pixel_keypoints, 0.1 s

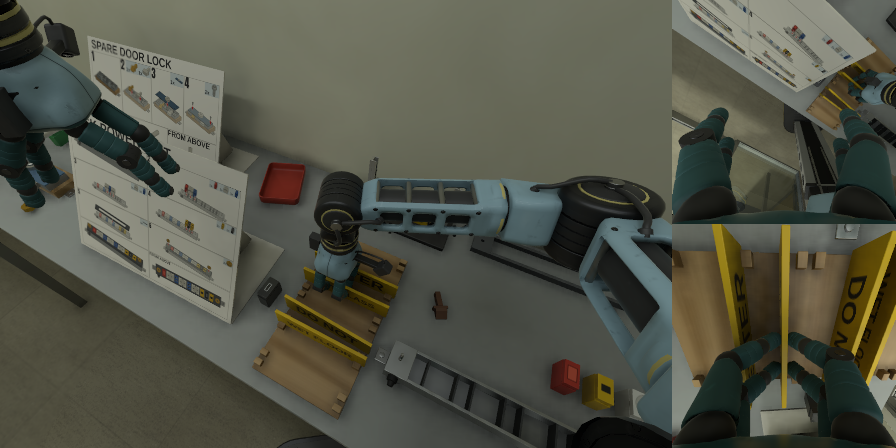R 3 115 606, -2 65 76, -45 67 -59, 3, tips 19 -10 131, 19 10 131, -19 9 131, -19 -10 131. L -257 -49 348, 0 62 79, 99 -9 7, 112, tips 19 66 131, 19 -66 131, -19 -66 131, -19 66 131. Base. Head -7 52. Camera 597, 0 -61 -79

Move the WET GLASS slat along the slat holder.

R502524476503573483497591476t500498500i500502500m500502499r500498500 L181271498329425499205440499 B500500500
